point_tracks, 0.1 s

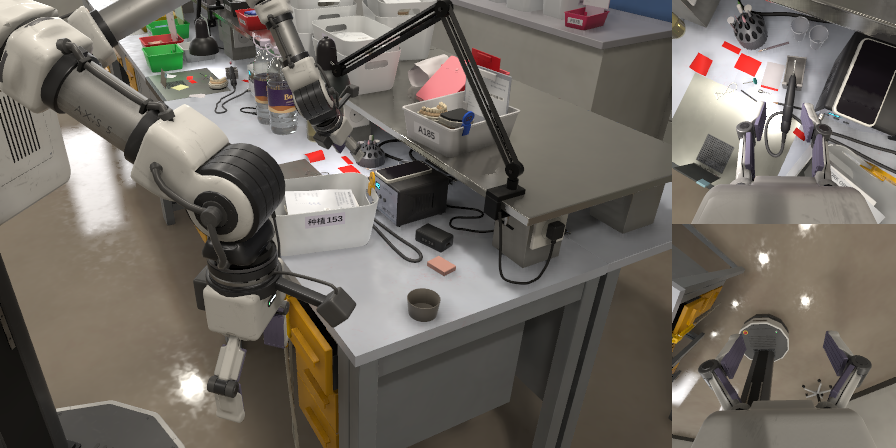R -83 160 630, 1 85 52, -32 49 -81, 96. L 30 -173 1434, 35 38 85, 76 42 -50, 45. Camera 738, -1 -85 -52
0: (244.5, 284.2, 0.567)
1: (276.6, 340.7, 0.676)
2: (228.8, 419.4, 0.583)
10: (329.4, 123.2, 1.332)
11: (358.6, 154.8, 1.418)
12: (337.3, 144.8, 1.451)

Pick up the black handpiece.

0: (244.2, 284.2, 0.567)
1: (276.5, 340.7, 0.676)
2: (228.7, 419.5, 0.583)
10: (330.5, 128.2, 1.355)
11: (358.9, 163.2, 1.434)
12: (339.4, 152.8, 1.471)
